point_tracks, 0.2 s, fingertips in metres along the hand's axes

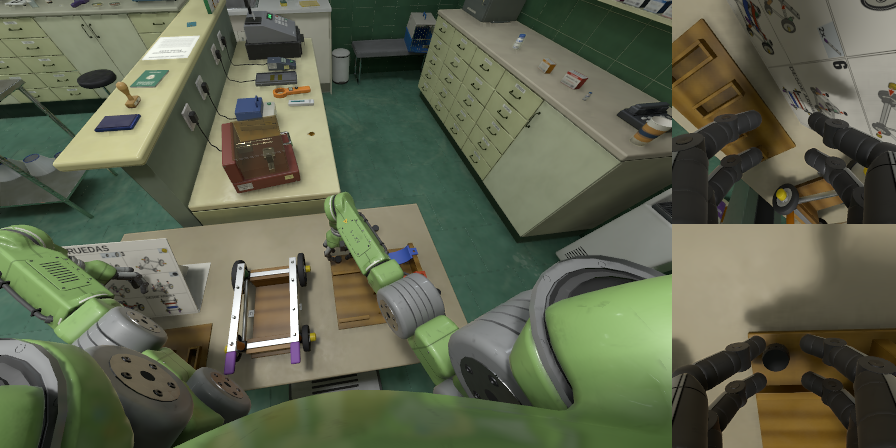R 15 109 825, 1 61 79, 99 -11 7, 28, tips 18 -22 146, 18 21 146, -18 23 146, -18 -24 146. L -562 199 611, 14 60 78, 42 -76 50, 38, tips 18 27 146, 18 -27 146, -18 -27 146, -18 27 147. Base. Head -8 56. Camera 787, 0 -56 -83
0: (339.2, 234.0, 0.730)
1: (332.6, 253.4, 0.824)
2: (345.4, 251.8, 0.827)
3 thumb: (0.018, -0.022, 0.146)
4 index: (0.018, 0.021, 0.146)
5 middle: (-0.018, 0.023, 0.146)
6 ring: (-0.018, -0.024, 0.146)
10: (84.1, 277.7, 0.517)
11: (138.3, 286.2, 0.626)
12: (119.5, 305.8, 0.596)
13 thumb: (0.018, 0.027, 0.146)
14 index: (0.018, -0.027, 0.146)
15 middle: (-0.018, -0.027, 0.146)
16 ring: (-0.018, 0.027, 0.147)
base: (0.000, 0.000, 0.000)
head: (-0.140, 0.979)

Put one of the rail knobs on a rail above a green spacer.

0: (339.7, 237.5, 0.721)
1: (333.2, 254.9, 0.819)
2: (345.1, 253.4, 0.822)
3 thumb: (0.018, -0.020, 0.146)
4 index: (0.018, 0.020, 0.146)
5 middle: (-0.018, 0.021, 0.146)
6 ring: (-0.018, -0.023, 0.146)
10: (84.3, 277.5, 0.517)
11: (138.5, 286.0, 0.626)
12: (119.5, 305.8, 0.597)
15 middle: (-0.018, -0.028, 0.146)
head: (-0.138, 0.979)
